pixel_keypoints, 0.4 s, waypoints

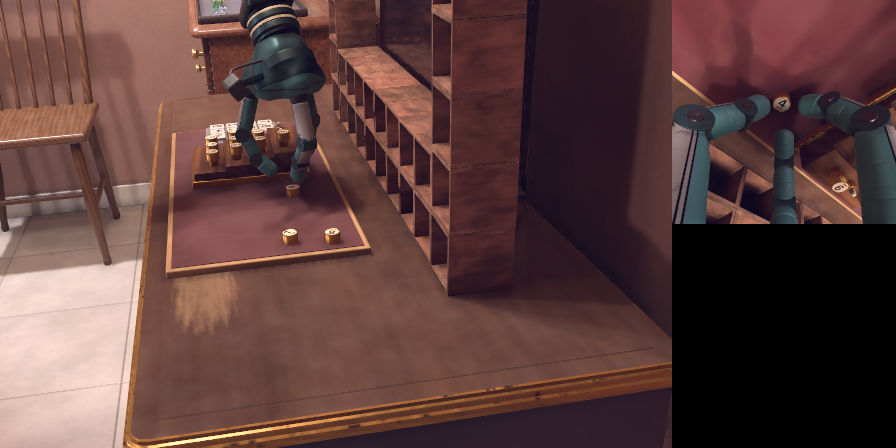R -58 -74 986, 4 91 41, -48 -34 81, 29, tips 0 -22 152, 20 11 152, -20 11 152. Base. Camera 1143, -5 -91 -41

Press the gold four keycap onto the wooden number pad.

R448299511462445513446430509t500501500i500500500m501500500 B500500500
